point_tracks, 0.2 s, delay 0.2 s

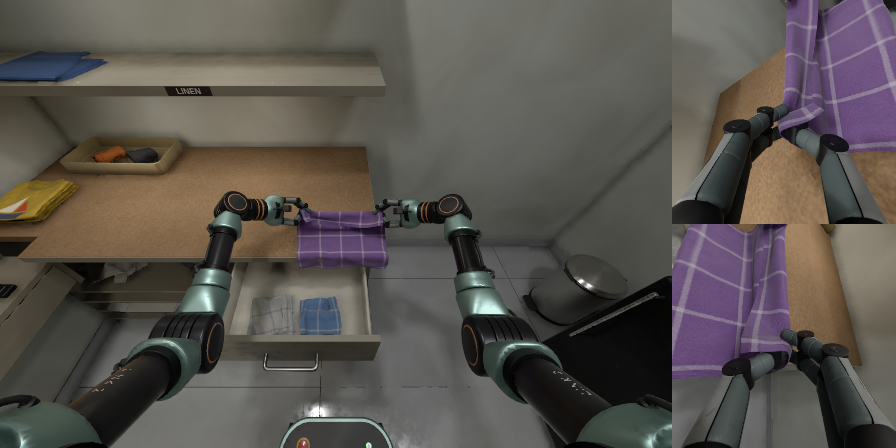R 138 -32 813, -68 -1 73, 0 -100 -1, 0, tips 0 1 144, 12 4 147, -12 4 147. L -103 -40 811, 69 -1 73, 0 100 1, 0, tips 0 2 144, 12 -3 148, -12 -2 146. Base. Head 0 48. Camera 1465, 0 -67 -74
0: (412.0, 212.0, 0.725)
1: (378.1, 216.1, 0.813)
2: (378.1, 209.9, 0.813)
3: (0.000, 0.001, 0.144)
4: (0.012, 0.004, 0.147)
5: (-0.012, 0.004, 0.147)
10: (270.2, 209.3, 0.724)
11: (302.8, 213.7, 0.811)
12: (302.9, 207.4, 0.811)
13: (0.000, 0.002, 0.144)
14: (0.012, -0.003, 0.148)
15: (-0.012, -0.002, 0.146)
base: (0.000, 0.000, 0.000)
head: (-0.001, 0.837)

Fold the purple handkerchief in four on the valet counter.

0: (412.5, 218.2, 0.715)
1: (378.4, 219.4, 0.804)
2: (378.5, 213.0, 0.802)
3: (0.000, 0.023, 0.129)
4: (0.012, -0.016, 0.136)
5: (-0.012, -0.017, 0.135)
10: (269.3, 215.9, 0.709)
11: (302.3, 217.5, 0.798)
12: (302.3, 211.1, 0.797)
13: (0.000, -0.022, 0.129)
14: (0.012, 0.020, 0.134)
15: (-0.012, 0.016, 0.136)
